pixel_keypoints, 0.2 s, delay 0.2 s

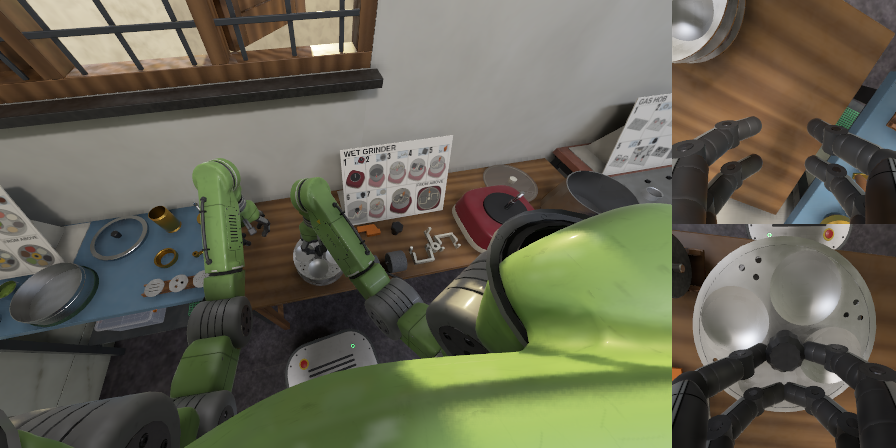R -58 67 733, 0 53 85, -95 27 -17, 25, tips 18 -19 146, 18 22 145, -18 5 141, -18 -5 141. L -263 32 713, 1 53 85, -80 51 -31, 37, tips 18 26 146, 18 -27 147, -18 -27 147, -18 27 147. Base. Camera 783, 0 -53 -85

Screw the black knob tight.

R481501508487529504478531511t500530485i500457476m500475484r500525484 L403481501408522499426506503t500500500i500500500m500500500r500499500 B500500500
